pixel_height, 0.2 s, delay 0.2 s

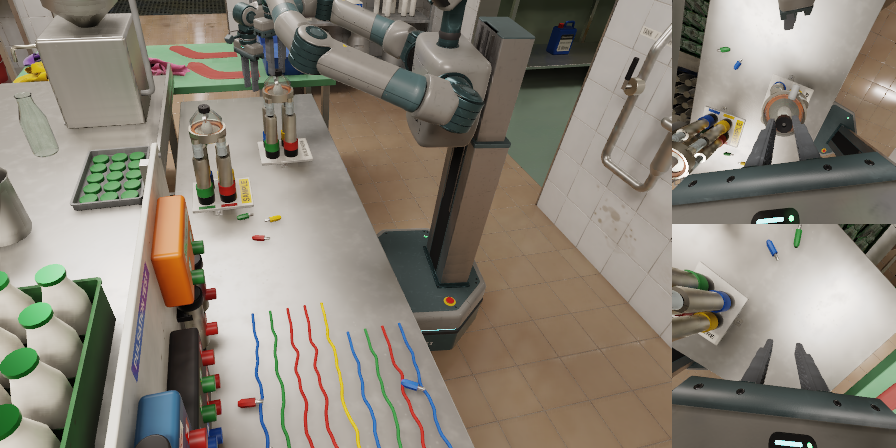R -302 710 1687, 0 100 0, -69 0 73, 41. L -178 569 1491, 0 100 0, 74 0 68, 31. Base. Camera 888, 2 64 77, 100 -4 0

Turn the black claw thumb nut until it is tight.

R251085178500500500500 L276069320500500500515 B500500500
